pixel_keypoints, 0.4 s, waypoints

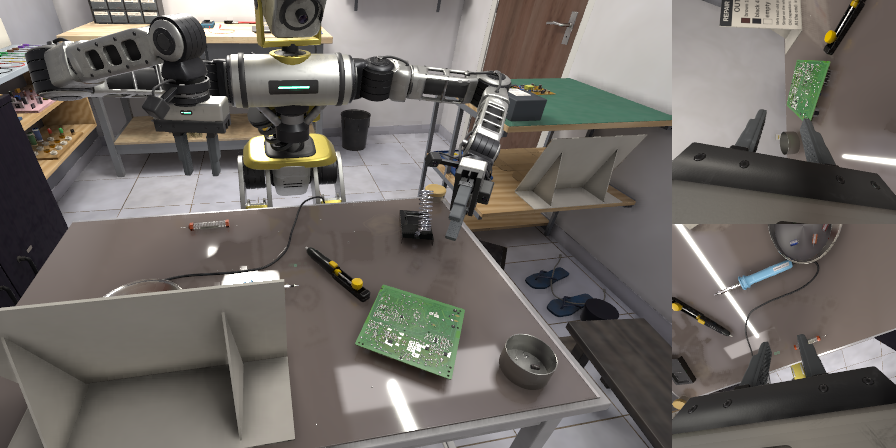R -237 -100 670, -3 82 57, -100 -3 -2, 37. L 216 1 692, -43 75 -50, 12 60 79, 48. Base. Camera 1242, 3 -82 -57

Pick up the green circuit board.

R354313499383415500351414499 L633431501614514501619481501 B500500457
